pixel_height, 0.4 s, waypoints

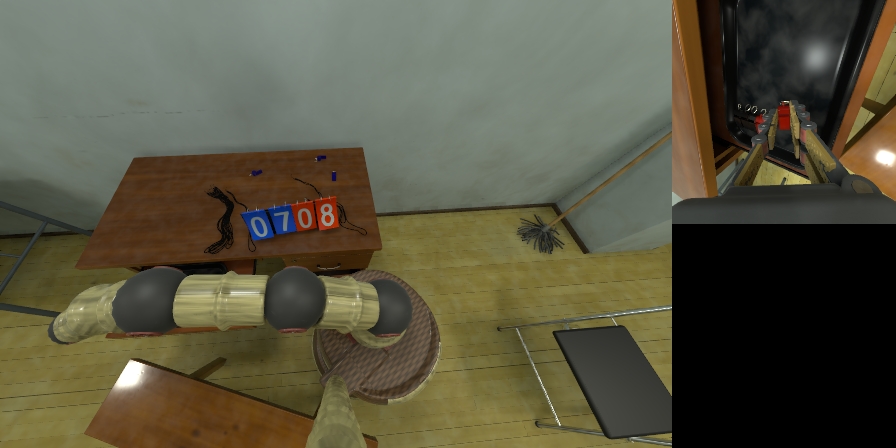R -653 872 170, -2 93 38, 25 37 -90, 19. Base. Camera 937, 1 86 51, 100 -1 0

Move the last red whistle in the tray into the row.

R151303064509517510495 B500500500
